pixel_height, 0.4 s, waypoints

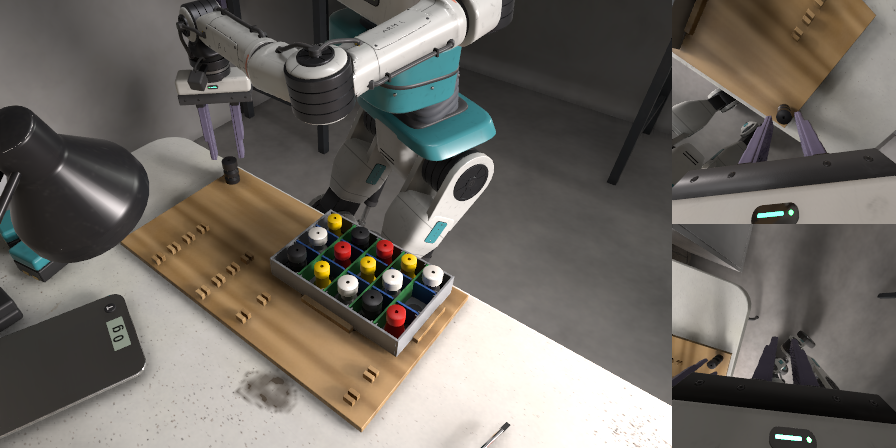R -265 459 1111, 0 100 0, 46 0 89, 24. L -221 584 838, 0 100 0, -100 0 -9, 41. Base. Camera 669, -1 68 73, 100 1 0

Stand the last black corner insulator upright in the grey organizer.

R217032210 L228157068500500500500 B500500500
